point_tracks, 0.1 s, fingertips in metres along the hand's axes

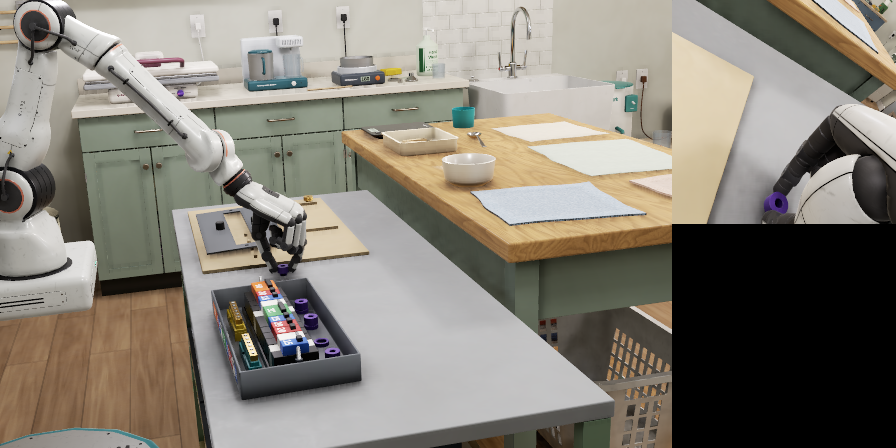R -114 86 1835, 5 96 27, 100 -3 -4, 6, tips 22 46 176, 23 85 178, 9 62 93, -14 58 83, -30 58 75. Base. Camera 605, -5 -96 -27
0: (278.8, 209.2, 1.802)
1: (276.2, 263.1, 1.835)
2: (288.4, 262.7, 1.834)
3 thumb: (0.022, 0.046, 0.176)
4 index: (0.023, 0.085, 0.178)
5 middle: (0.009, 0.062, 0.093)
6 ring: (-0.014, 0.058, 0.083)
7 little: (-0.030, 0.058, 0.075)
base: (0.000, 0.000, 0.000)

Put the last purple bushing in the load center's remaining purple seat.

0: (278.7, 201.5, 1.791)
1: (277.6, 255.8, 1.825)
2: (286.9, 255.6, 1.824)
3 thumb: (0.023, 0.060, 0.172)
4 index: (0.025, 0.071, 0.174)
5 middle: (0.009, 0.062, 0.090)
6 ring: (-0.015, 0.059, 0.080)
7 little: (-0.030, 0.059, 0.073)
